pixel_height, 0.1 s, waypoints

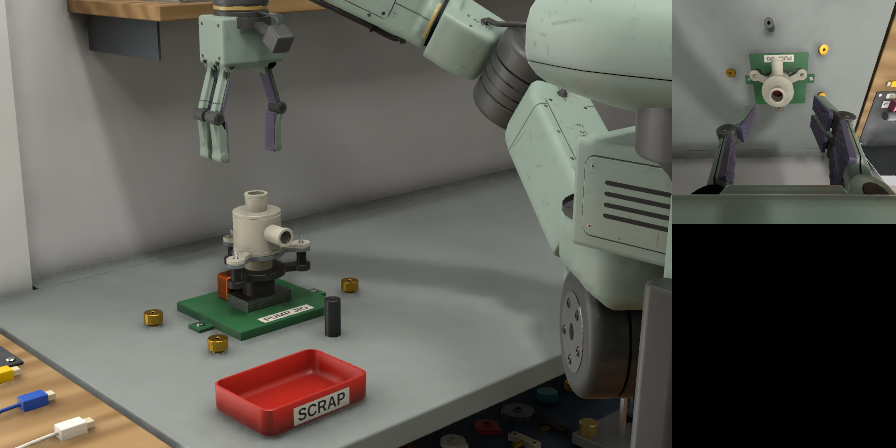R -110 230 1186, -1 100 1, -77 0 -63, 71. Camera 444, 0 27 96, 100 1 0

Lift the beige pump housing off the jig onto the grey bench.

R254203137499497499500
